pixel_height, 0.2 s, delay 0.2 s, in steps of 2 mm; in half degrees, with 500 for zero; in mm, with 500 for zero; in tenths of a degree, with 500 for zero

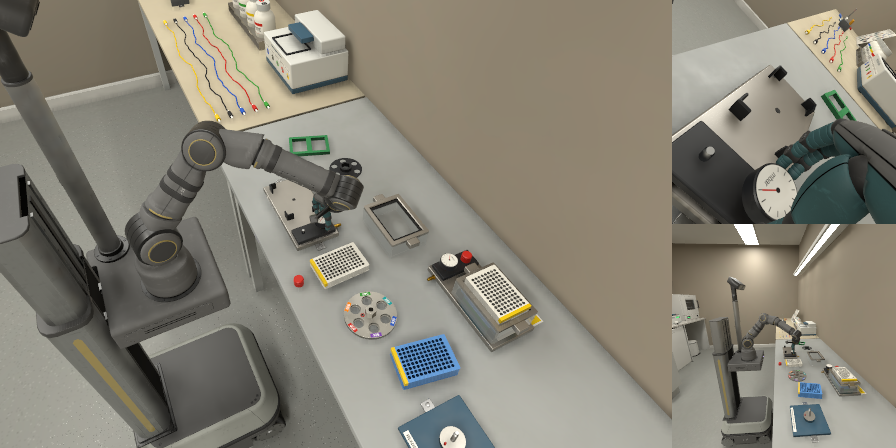R -24 910 828, -1 100 0, -41 -1 91, 51, tips 12 7 105, 17 71 105, 3 71 105. Base. Camera 1820, 1 75 66, 100 -1 0

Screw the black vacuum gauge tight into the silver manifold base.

R321217455499521500487t500511500i500493500m500495500
